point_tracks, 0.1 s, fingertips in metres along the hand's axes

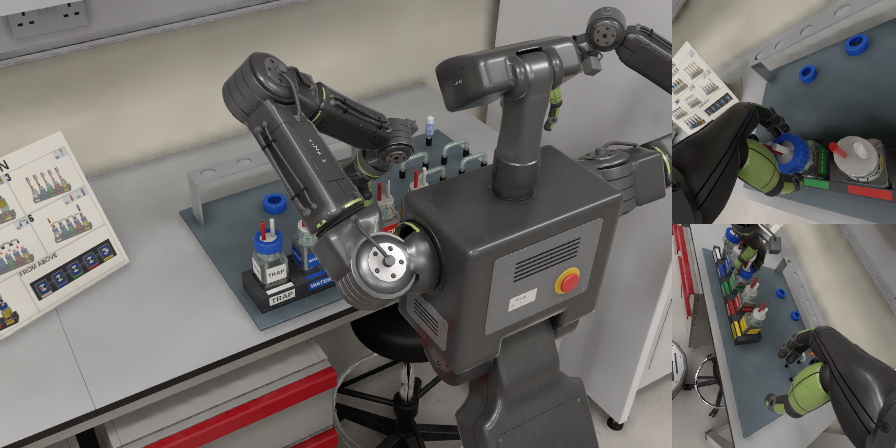R 378 -198 1506, 1 79 61, -97 -14 21, 52, tips 15 13 125, 24 80 125, 6 80 126, -10 40 65, -21 39 59. L 20 -27 1516, 1 80 60, 86 30 -42, 60, tips 15 -9 124, 24 -84 125, 6 -84 125, -10 -40 66, -21 -39 60. Base. Camera 1038, -2 -80 -60
0: (538.2, 64.5, 1.433)
1: (548.2, 123.3, 1.499)
2: (510.4, 119.0, 1.514)
3 thumb: (0.015, 0.013, 0.125)
4 index: (0.024, 0.080, 0.125)
5 middle: (0.006, 0.080, 0.126)
6 ring: (-0.010, 0.040, 0.065)
7 little: (-0.021, 0.039, 0.059)
10: (345.0, 156.9, 1.444)
11: (363.0, 215.3, 1.499)
12: (327.7, 203.2, 1.533)
13 thumb: (0.015, -0.009, 0.124)
14 index: (0.024, -0.084, 0.125)
15 middle: (0.006, -0.084, 0.125)
16 ring: (-0.010, -0.040, 0.066)
17 little: (-0.021, -0.039, 0.060)
base: (0.000, 0.000, 0.000)

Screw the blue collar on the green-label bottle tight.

0: (539.0, 64.5, 1.434)
1: (548.9, 123.3, 1.499)
2: (511.0, 118.9, 1.514)
7 little: (-0.022, 0.040, 0.059)
10: (345.8, 157.0, 1.444)
11: (362.5, 215.1, 1.499)
12: (329.5, 203.6, 1.531)
13 thumb: (0.015, -0.013, 0.124)
14 index: (0.024, -0.080, 0.125)
15 middle: (0.006, -0.080, 0.125)
17 little: (-0.022, -0.039, 0.059)
